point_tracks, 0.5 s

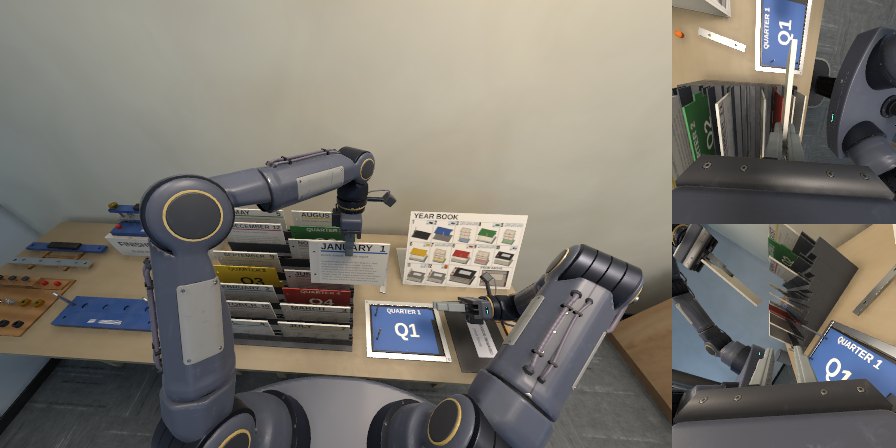R 310 246 674, -99 2 15, 15 21 97, 28. L 34 67 588, -1 86 52, -5 52 -85, 5. Base. Camera 1595, 0 -71 -70
0: (481.4, 306.4, 0.656)
1: (440.5, 306.1, 0.651)
2: (435.8, 303.8, 0.697)
10: (350.3, 207.8, 0.525)
11: (348.1, 251.4, 0.577)
12: (348.2, 245.7, 0.598)
base: (0.000, 0.000, 0.000)

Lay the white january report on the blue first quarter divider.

0: (474.2, 294.4, 0.626)
1: (432.8, 296.5, 0.613)
2: (427.3, 288.6, 0.660)
10: (367.8, 217.2, 0.531)
11: (364.2, 261.9, 0.572)
12: (363.7, 257.4, 0.591)
